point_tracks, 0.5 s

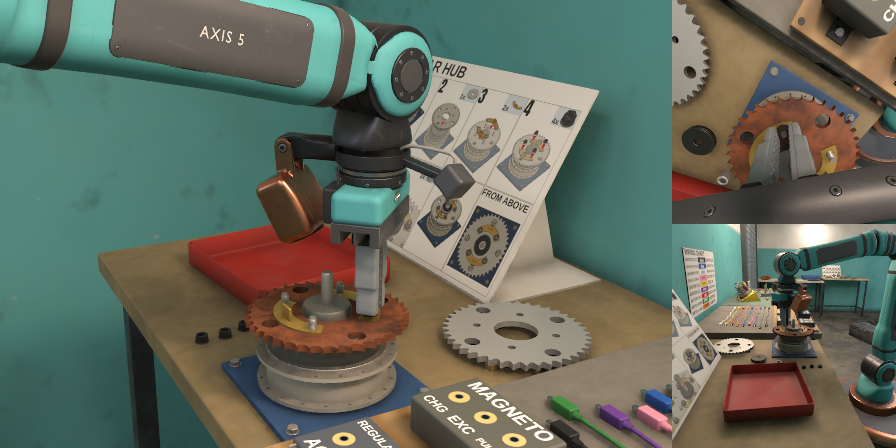R 34 73 822, 0 95 32, -32 30 -90, 12. Base. Camera 438, 0 -95 -32
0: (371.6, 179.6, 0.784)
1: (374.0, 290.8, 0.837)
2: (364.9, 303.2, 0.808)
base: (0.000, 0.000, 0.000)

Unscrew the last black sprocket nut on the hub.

0: (371.7, 179.4, 0.785)
1: (363.5, 293.3, 0.831)
2: (375.2, 300.2, 0.815)
